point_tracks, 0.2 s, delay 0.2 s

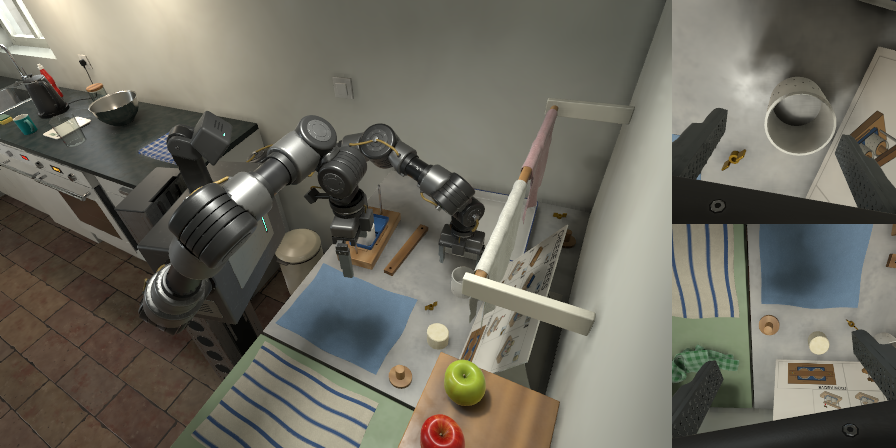R 42 59 881, 14 74 66, 28 -67 69, 110. L 361 112 1185, 14 74 66, 88 22 -42, 92. Base. Camera 1026, -14 -74 -66
0: (347.6, 208.0, 0.802)
1: (346.6, 272.9, 0.836)
2: (361.6, 229.9, 0.925)
10: (461.7, 231.7, 1.106)
11: (478.7, 266.5, 1.161)
12: (439.8, 256.5, 1.209)
base: (0.000, 0.000, 0.000)

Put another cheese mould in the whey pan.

0: (347.4, 207.8, 0.802)
1: (346.4, 272.7, 0.836)
2: (361.4, 229.7, 0.926)
10: (467.8, 237.1, 1.100)
11: (484.9, 271.7, 1.156)
12: (445.5, 261.7, 1.204)
